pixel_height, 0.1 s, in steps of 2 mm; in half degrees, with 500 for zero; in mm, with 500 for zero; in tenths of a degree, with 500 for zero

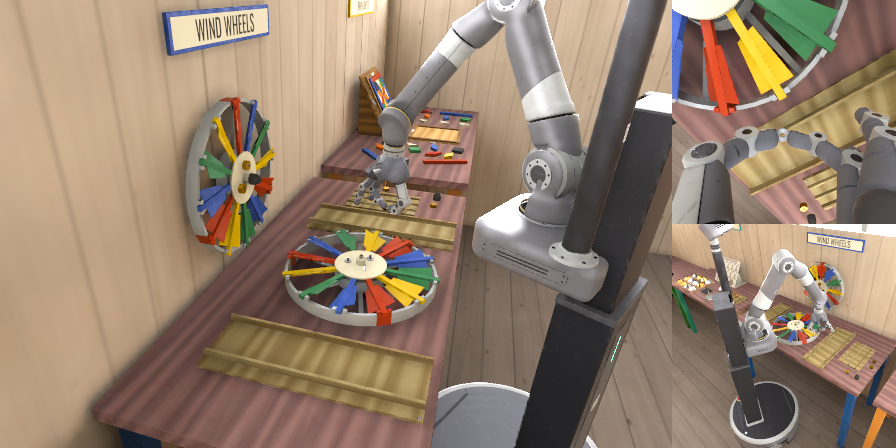R 167 605 1284, -3 100 0, -63 -2 77, 9, tips 0 -19 158, 30 100 174, 0 14 160, -30 100 174. Base. Camera 1520, 1 46 89, 100 -2 0

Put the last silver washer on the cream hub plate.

R382216457501480500491t500503499i500500500m500496499r500500500 B500500500
